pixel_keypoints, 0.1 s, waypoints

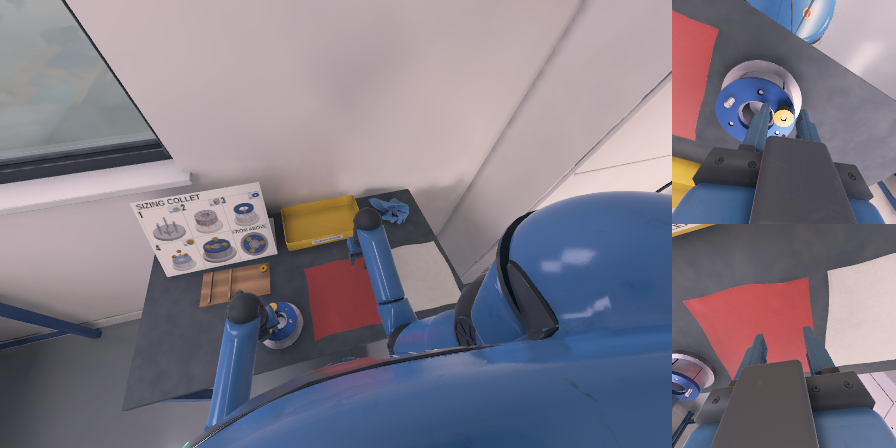R 86 121 848, -1 58 81, 97 -19 14, 54. L -210 328 740, 0 59 81, -86 42 -30, 39. Base. Camera 876, 0 -58 -81

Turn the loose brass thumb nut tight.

R527523500 L421643500422666500440650500 B500500500
